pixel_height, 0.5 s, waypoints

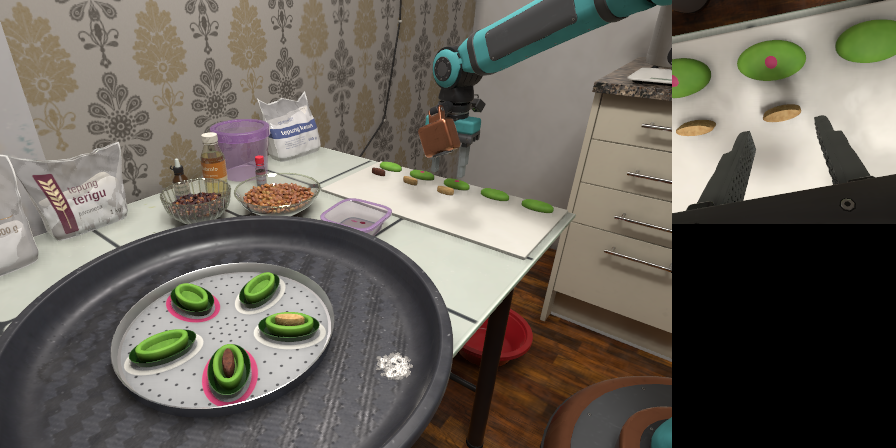R 251 378 984, 0 100 -1, 79 -1 -62, 54. Camera 449, -1 46 89, 100 2 0

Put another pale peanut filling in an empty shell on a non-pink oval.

R447172059501500500500
